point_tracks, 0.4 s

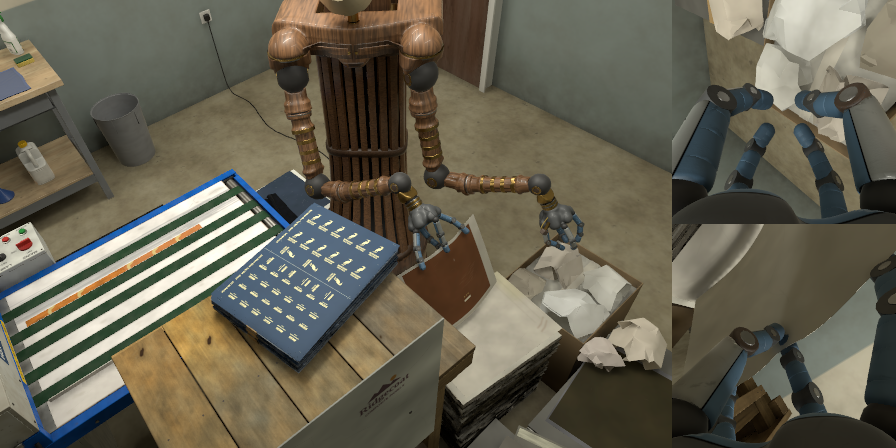R 390 87 1913, 57 82 2, 34 -21 -92, 0, tips 0 -13 182, 116 0 176, 0 5 181, -116 0 176. L 904 71 2067, 54 77 34, -84 51 18, 42, tips 0 31 179, 30 0 179, 0 -30 179, -32 0 179. Camera 2322, -10 -68 -73
0: (424.6, 219.7, 1.910)
1: (442.1, 247.6, 1.922)
2: (445.0, 246.7, 1.904)
3: (0.000, -0.013, 0.182)
4: (0.116, 0.000, 0.176)
5: (0.000, 0.005, 0.181)
6: (-0.116, 0.000, 0.176)
10: (555.8, 217.5, 2.026)
11: (560.8, 245.4, 2.072)
12: (575.5, 237.4, 2.061)
13: (0.000, 0.031, 0.179)
14: (0.030, 0.000, 0.179)
15: (0.000, -0.030, 0.179)
16: (-0.032, 0.000, 0.179)

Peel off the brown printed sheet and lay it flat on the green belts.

0: (427.7, 212.2, 1.896)
1: (445.6, 240.3, 1.907)
2: (448.6, 239.1, 1.888)
3: (0.000, 0.007, 0.171)
5: (0.000, -0.018, 0.168)
10: (555.8, 217.5, 2.026)
11: (560.8, 245.4, 2.072)
12: (575.5, 237.3, 2.061)
16: (-0.031, 0.000, 0.179)
